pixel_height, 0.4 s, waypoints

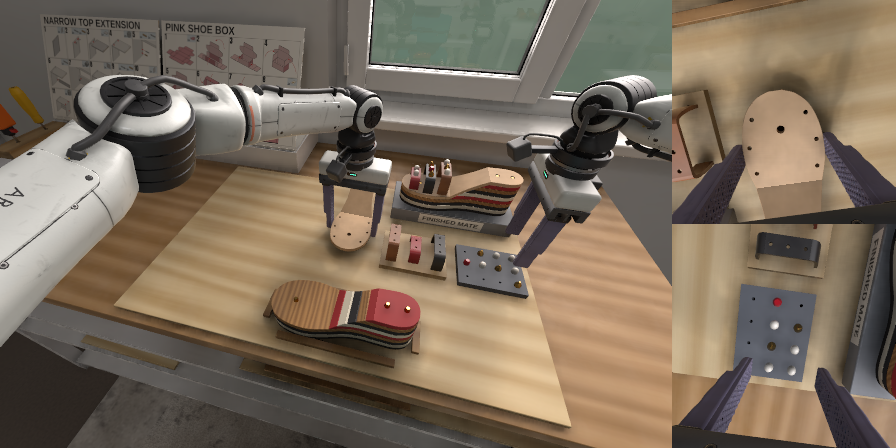R 344 399 354, 0 100 0, 25 0 97, 73. L 35 443 448, 0 100 0, -96 0 28, 89. Base. Camera 480, 0 70 71, 100 0 0

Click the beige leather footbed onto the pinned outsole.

R517243081 L341235060500549500491
